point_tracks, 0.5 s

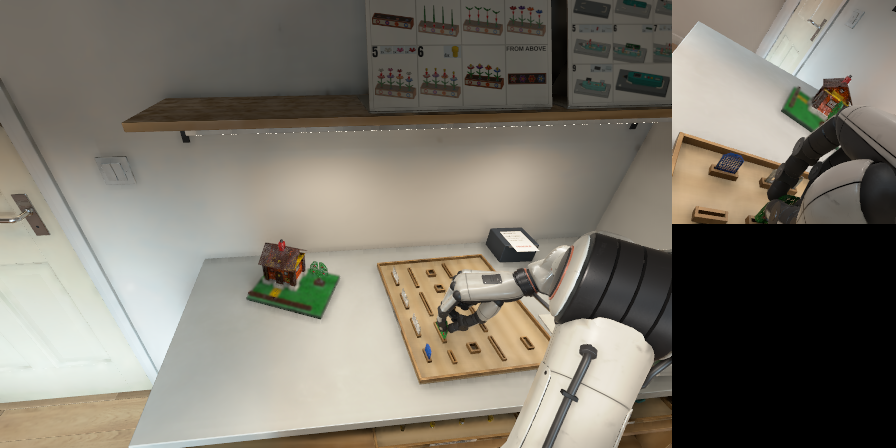R 297 261 791, -28 79 54, -93 -37 7, 0, tips 26 68 172, 31 87 176, 7 44 143, -13 47 96, -28 49 86. Base. Camera 705, 0 -84 -54
0: (475.7, 293.8, 0.726)
1: (454.9, 326.8, 0.790)
2: (447.4, 323.7, 0.792)
3: (0.026, 0.068, 0.172)
4: (0.031, 0.087, 0.176)
5: (0.007, 0.044, 0.143)
6: (-0.013, 0.047, 0.096)
7: (-0.028, 0.049, 0.086)
base: (0.000, 0.000, 0.000)

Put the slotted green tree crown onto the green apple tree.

0: (475.7, 293.9, 0.726)
1: (454.9, 326.9, 0.791)
2: (447.4, 323.8, 0.792)
3: (0.015, 0.083, 0.166)
4: (0.031, 0.078, 0.173)
5: (0.008, 0.040, 0.136)
6: (-0.013, 0.047, 0.095)
7: (-0.027, 0.049, 0.086)
